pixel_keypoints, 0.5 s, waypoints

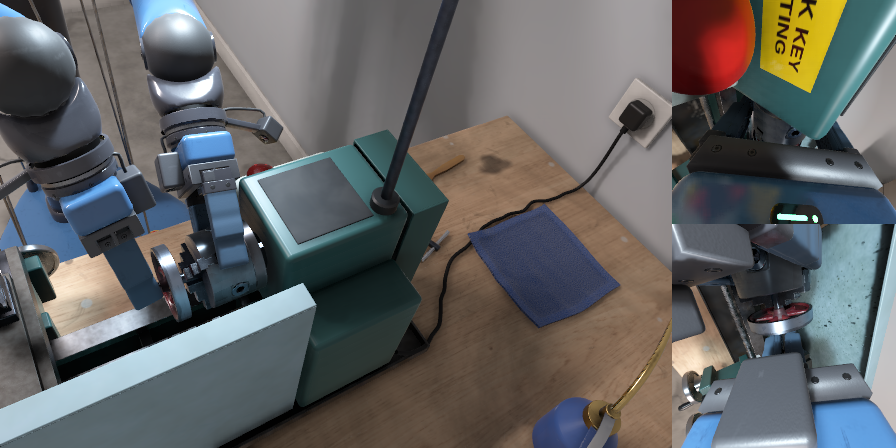R -190 64 535, 24 83 50, 51 33 -79, 9. L -120 35 573, 21 98 -1, 41 -10 -91, 81. Camera 682, 14 -62 -78

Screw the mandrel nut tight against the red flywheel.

R255426581305592516309599489 L362381497396544508377548493
